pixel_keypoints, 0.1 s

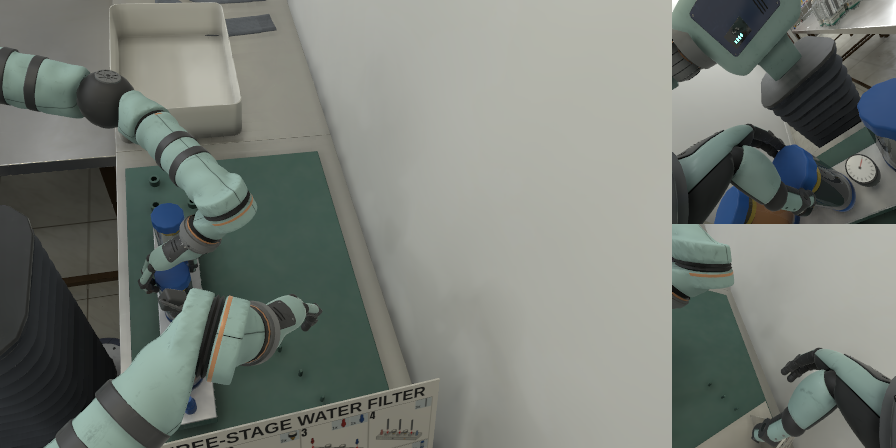R -74 145 655, -14 56 81, 74 -48 46, 66, tips 13 0 105, 18 79 105, 3 78 105. L -278 90 871, -14 56 81, 87 -32 37, 54, tips 17 -6 105, 19 -72 105, 4 -72 105. Base. Camera 985, 14 -57 -81

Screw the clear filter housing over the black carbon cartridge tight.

R447604500413699498468638501t500499500i500500500m500501500 L327521499357561504314594496t499502500i500497500m500497500 B500500500
